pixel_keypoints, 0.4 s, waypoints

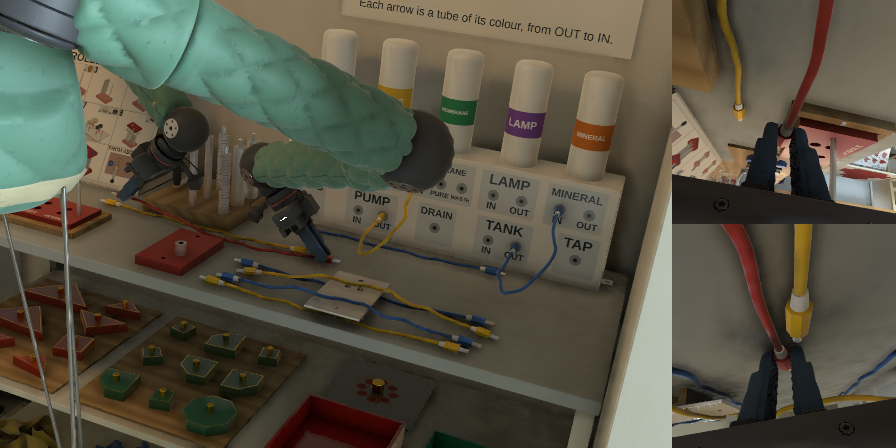R -27 58 1689, 55 82 17, 24 -34 91, 13. L -426 -64 1765, -66 57 49, -37 31 -87, 12. Base. Camera 1535, 9 -93 -37

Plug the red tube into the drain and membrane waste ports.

R451463499484542503487535496 L325394498289450502294446495 B500500500
